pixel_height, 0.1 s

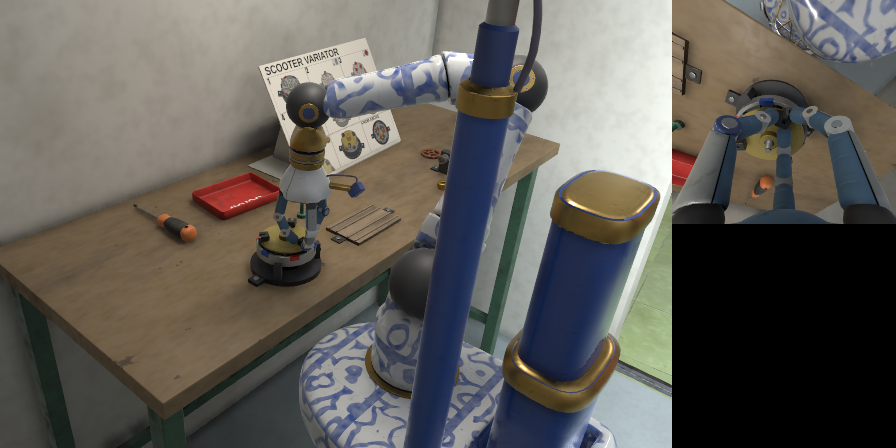R -27 585 953, -1 100 1, -68 0 -74, 17, tips 0 -16 146, 15 8 147, -15 8 147. Base. Camera 667, 3 50 86, 100 -6 0

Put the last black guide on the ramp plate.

R303237082500500500503t500498500i501501500m499501500 B500500500
